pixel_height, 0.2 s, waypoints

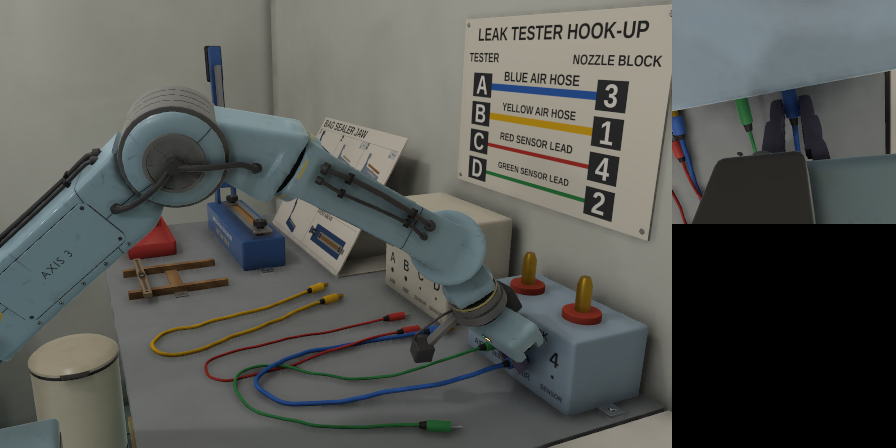R 225 385 727, 50 84 21, 39 0 -92, 15. Base. Camera 432, 0 27 96, 100 0 0

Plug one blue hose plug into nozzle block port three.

R506353048500500500511 B500500500
